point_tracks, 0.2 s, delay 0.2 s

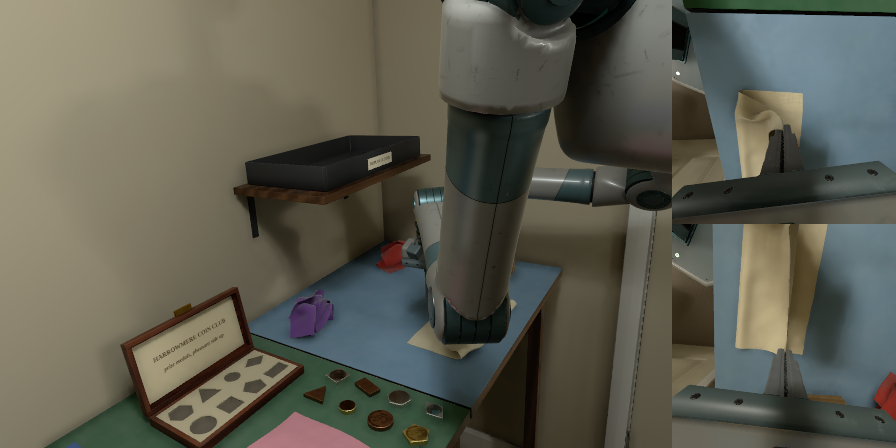R 362 138 1251, 2 94 34, -79 -19 58, 2. L 223 195 1089, 11 90 42, -88 -11 45, 2. Base. Camera 589, -8 -95 -30
0: (479.8, 232.9, 1.211)
1: (480.0, 277.6, 1.245)
2: (471.8, 275.4, 1.258)
10: (433.3, 263.6, 1.038)
11: (429.8, 309.1, 1.094)
12: (439.5, 311.0, 1.084)
base: (0.000, 0.000, 0.000)

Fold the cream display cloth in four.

0: (478.3, 234.1, 1.214)
1: (478.6, 278.6, 1.248)
2: (471.1, 276.7, 1.260)
10: (432.0, 264.5, 1.041)
11: (428.0, 310.0, 1.097)
12: (439.1, 312.0, 1.085)
